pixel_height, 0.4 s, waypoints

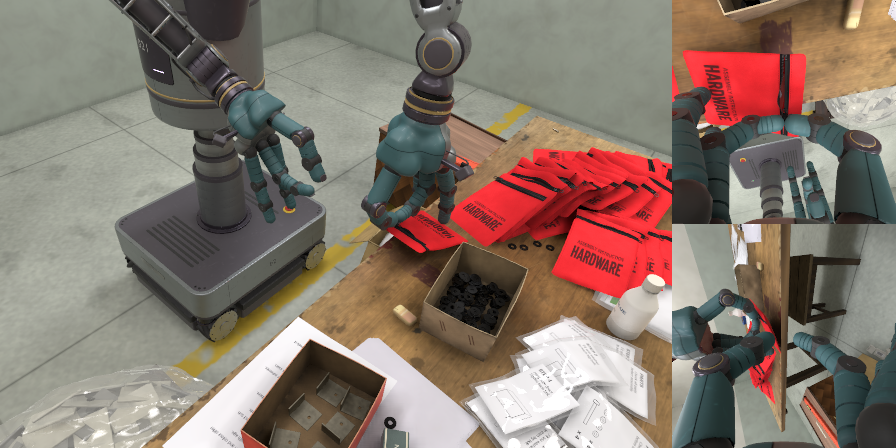R -26 603 851, 69 47 -55, -36 88 29, 29, tips 0 -30 232, 37 164 207, 0 28 235, -37 164 206. L 152 622 742, -11 99 -9, -75 -14 -65, 0, tips 0 16 209, 37 -124 232, 0 -12 211, -37 -126 232. Camera 691, 3 65 76, 100 -5 0

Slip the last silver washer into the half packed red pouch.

R309178089500500500501t500500500m500500499 L395218076498500503499t500496497i500499499m500507497r500500500
